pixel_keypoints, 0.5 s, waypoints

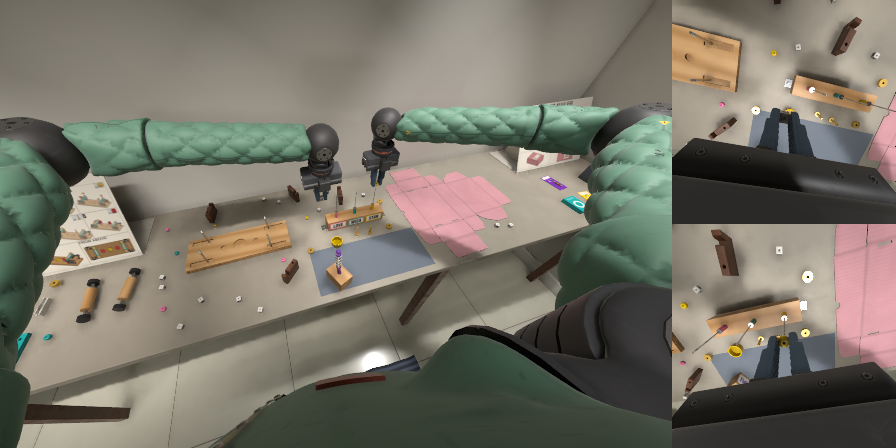R 145 -150 801, 0 65 76, 95 -23 20, 15. L -47 -88 718, -5 51 86, 95 -23 19, 13. Base. Head -17 49. Camera 696, 0 -65 -76

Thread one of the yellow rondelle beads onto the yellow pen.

R544396514536441514542440511 L484417500488456499480459502 B500500500 E500500
